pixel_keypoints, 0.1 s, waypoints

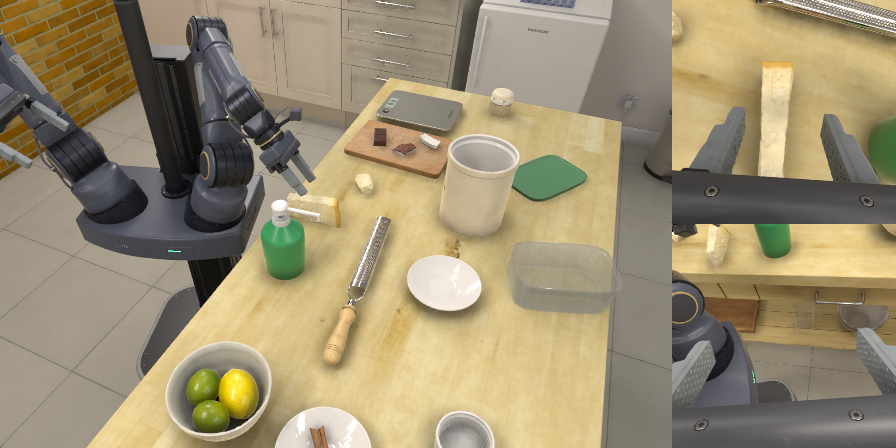R -567 -159 987, 79 53 31, -21 70 -68, 110. L -71 -95 1192, 58 75 32, -24 54 -81, 58. Camera 823, -1 -75 -67

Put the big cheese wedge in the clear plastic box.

R150321500 L437377501463450501473428502
